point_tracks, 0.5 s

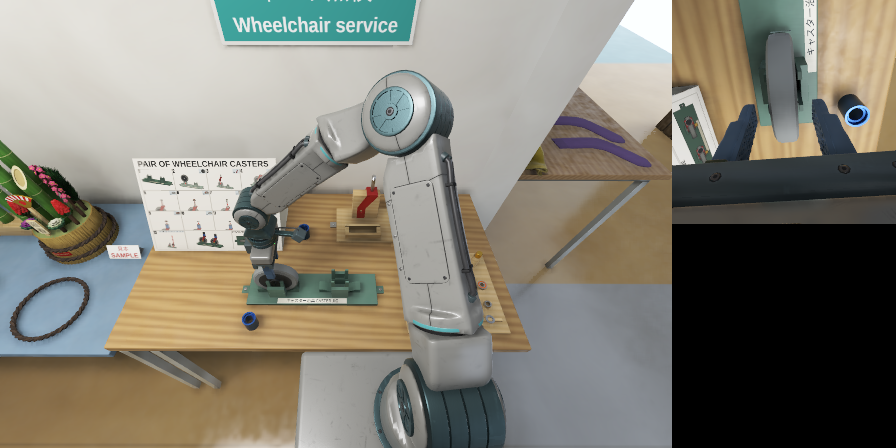R -168 108 766, 0 63 78, 0 78 -63, 50. Base. Head 0 51. Camera 799, 0 -63 -78
0: (262.6, 237.2, 0.672)
1: (273.1, 252.9, 0.788)
2: (269.4, 275.9, 0.744)
base: (0.000, 0.000, 0.000)
head: (0.000, 0.890)

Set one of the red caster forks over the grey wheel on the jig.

0: (299.2, 202.2, 0.655)
1: (304.6, 223.6, 0.771)
2: (302.6, 245.3, 0.727)
